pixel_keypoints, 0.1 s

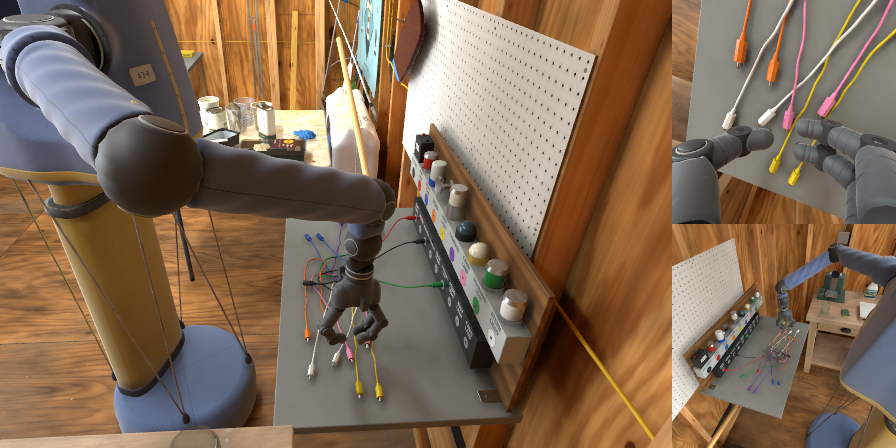R 33 266 1013, -9 88 47, 93 -10 36, 21, tips 0 -23 159, 15 21 160, -15 21 160. Base. Camera 837, 1 -84 -54

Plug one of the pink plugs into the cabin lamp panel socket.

R520607502506671503522666502t500500500i500500500m500500500 B500500500
